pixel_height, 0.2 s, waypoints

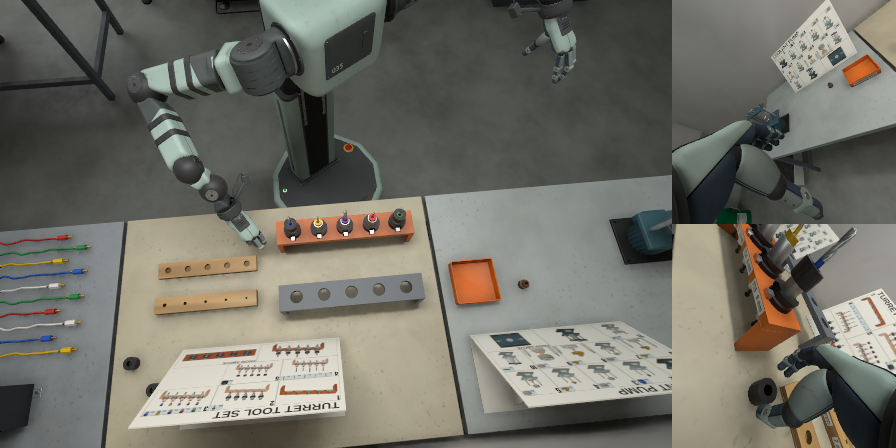R -235 1038 337, 0 100 -1, 65 -1 -76, 50, tips 13 8 104, 20 70 105, 5 71 105, -9 34 55. L 487 732 664, 0 100 0, -60 0 80, 81, tips 13 10 103, 18 -89 104, 3 -89 105, -11 -90 102. Base. Camera 1087, 0 94 34, 100 0 0

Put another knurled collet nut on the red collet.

R255237031501500501481t500511500i500489500m500489500r500500500 L540064355500500500500 B500500500
